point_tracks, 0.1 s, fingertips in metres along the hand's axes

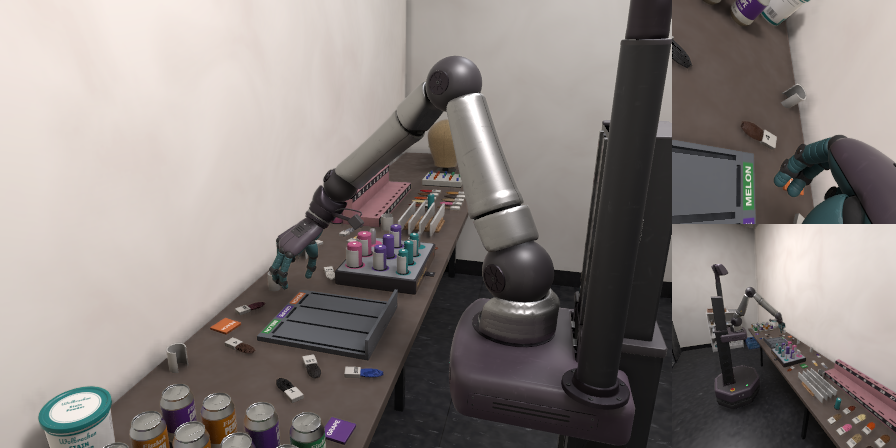R -92 123 1244, -9 86 49, -80 22 -55, 53, tips 15 13 124, 24 81 126, 6 81 126, -10 40 66, -21 39 59. Base. Camera 642, -3 -94 -33
0: (298.1, 231.7, 1.185)
1: (308.2, 272.2, 1.264)
2: (281.2, 281.2, 1.224)
3 thumb: (0.015, 0.013, 0.124)
4 index: (0.024, 0.081, 0.126)
5 middle: (0.006, 0.081, 0.126)
6 ring: (-0.010, 0.040, 0.066)
7 little: (-0.021, 0.039, 0.059)
base: (0.000, 0.000, 0.000)

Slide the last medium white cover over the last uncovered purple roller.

0: (267.7, 242.7, 1.147)
1: (280.0, 283.9, 1.226)
2: (250.9, 293.0, 1.187)
5 middle: (0.007, 0.081, 0.126)
